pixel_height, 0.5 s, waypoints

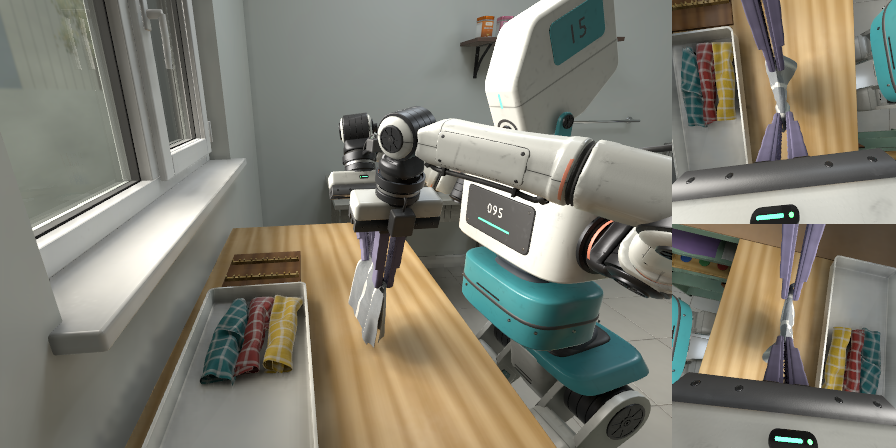R 60 300 643, 7 89 -46, -99 0 -16, 3. L 76 300 545, -6 97 25, 99 2 16, 9. Base. Camera 485, -1 34 94, 100 1 0

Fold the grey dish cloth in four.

R364274180500501500498 L374306179499500500497 B499500500
